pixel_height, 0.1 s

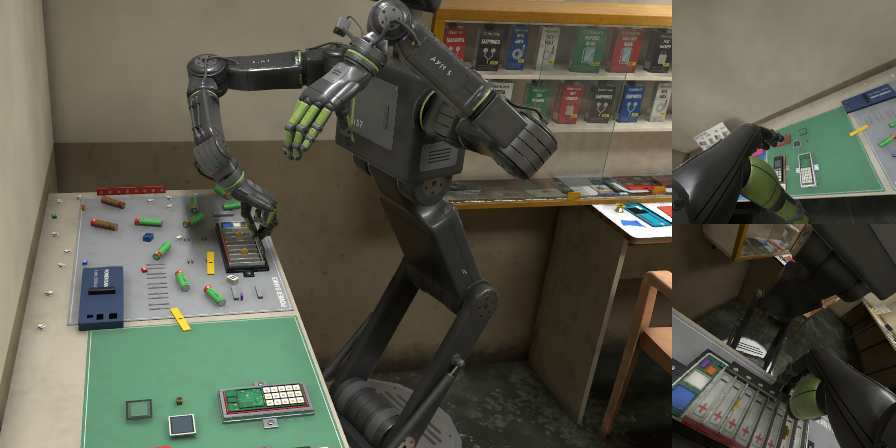R -122 790 1609, 0 100 0, 97 0 24, 0, tips 15 41 124, 24 53 126, 7 54 125, -10 43 56, -22 42 51. L 6 429 1214, 0 100 0, 83 0 56, 96, tips 15 12 123, 21 -106 124, 4 -106 125, -13 -107 122, -28 -104 102. Base. Camera 840, 3 43 90, 100 -7 0

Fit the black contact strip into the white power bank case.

R255231049503501497500t503521491i497490496m499490495r500500500l500500500 L319143411 B500500500
